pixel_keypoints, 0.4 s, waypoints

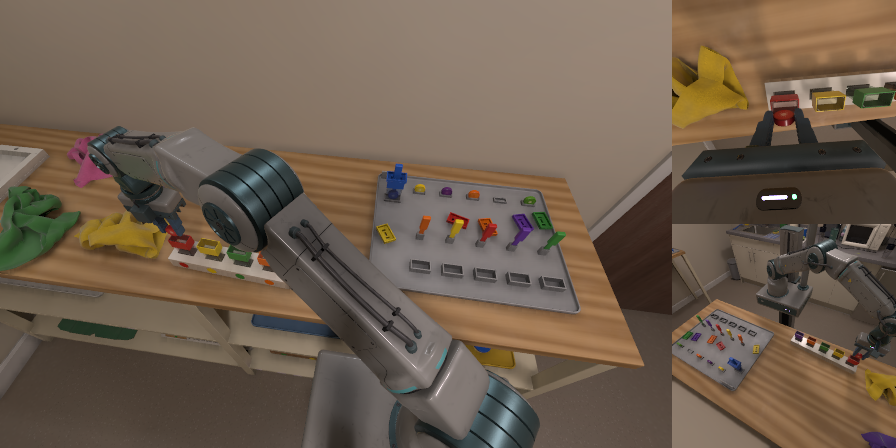R -380 10 729, 0 61 79, 98 17 -13, 30. Base. Camera 1574, 0 -61 -79

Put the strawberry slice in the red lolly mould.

R313455507328505506346510507 B500500500
